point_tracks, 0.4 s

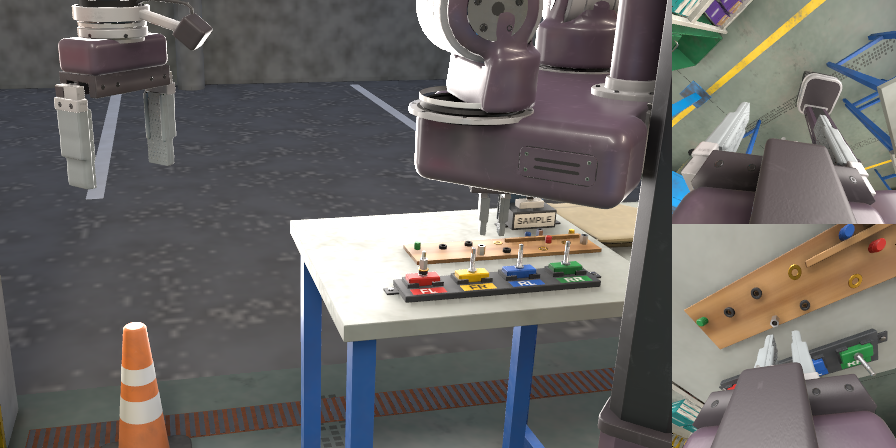R 292 7 1499, -3 94 33, 100 4 -2, 24. L -210 -61 792, -1 94 33, 53 -27 80, 94. Base. Camera 562, 1 -94 -33
0: (496.6, 164.5, 1.459)
1: (478.9, 226.1, 1.499)
2: (502.2, 226.9, 1.498)
10: (112.8, 38.2, 0.752)
11: (163.1, 150.4, 0.837)
12: (76.9, 174.7, 0.746)
base: (0.000, 0.000, 0.000)

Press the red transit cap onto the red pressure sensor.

0: (539.7, 163.7, 1.521)
1: (523.2, 223.7, 1.558)
2: (544.1, 222.5, 1.565)
10: (113.4, 38.0, 0.752)
11: (163.4, 150.3, 0.837)
12: (77.2, 174.4, 0.746)
